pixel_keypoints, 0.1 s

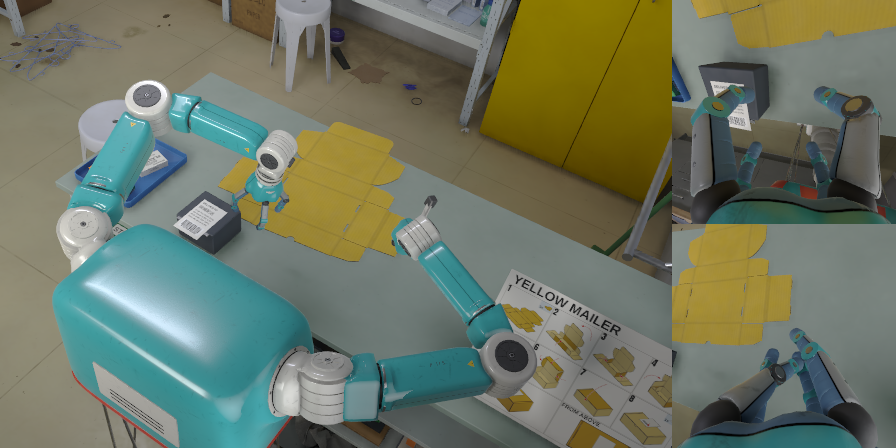R 162 32 1474, 0 2 100, 30 95 -2, 0, tips 0 20 113, 18 0 130, 0 23 129, -18 0 131. L -185 -37 1517, -29 54 79, 94 0 34, 85, tips 0 49 123, 49 0 123, 0 -49 123, -49 0 123. Base. Camera 2072, 9 -67 -73

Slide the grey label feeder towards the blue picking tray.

R575519500t500500500i500500500m500497499r501500500 L426456524432496522396496524t500503500i498500500m500502500r502500500 B500500500
